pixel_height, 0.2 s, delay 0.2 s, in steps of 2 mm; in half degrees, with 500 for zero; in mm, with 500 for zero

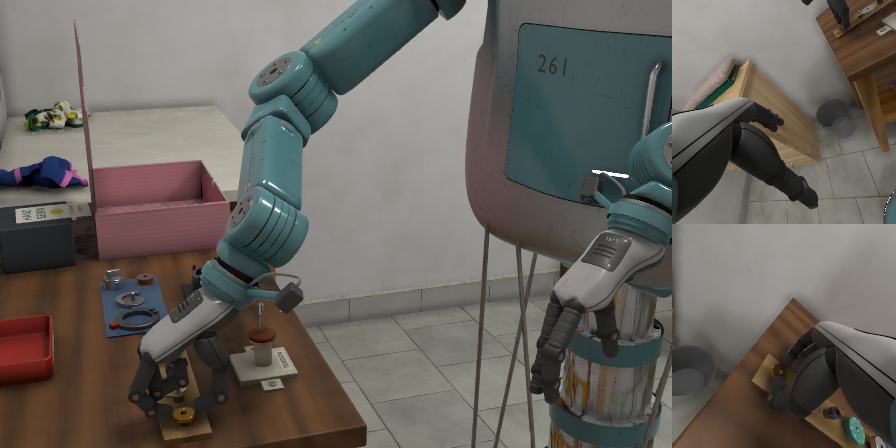R -164 490 782, 2 100 -7, -95 0 -30, 11, tips 18 28 107, 18 63 109, 6 44 63. L 241 406 742, 0 100 0, 75 0 66, 96, tips 15 12 123, 21 -106 124, 4 -106 125. Camera 1306, 0 33 94, 100 0 0

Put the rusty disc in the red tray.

R181415408500500500508t499495499i499507499m500499508 L578364450
